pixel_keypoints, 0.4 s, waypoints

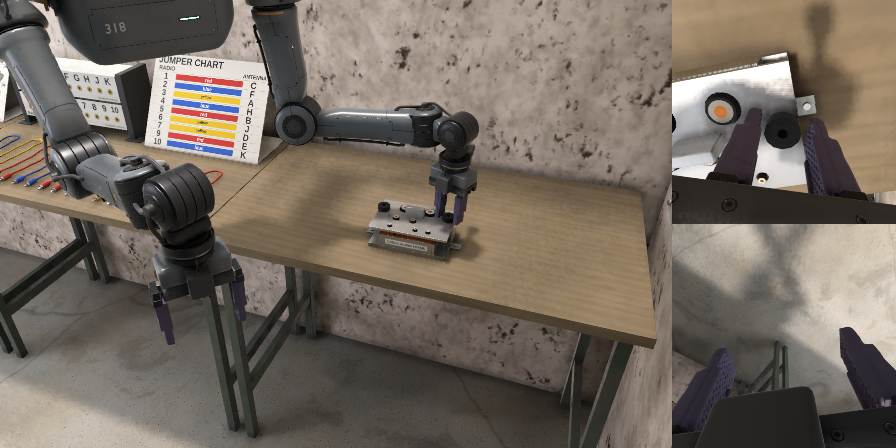R -190 141 812, 3 84 55, -90 26 -35, 94. L 262 -21 1297, 2 84 54, 73 36 -58, 39. Base. Camera 775, -3 -84 -55

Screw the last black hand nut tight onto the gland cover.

R355544500 L616416500623482516599486484 B500500500
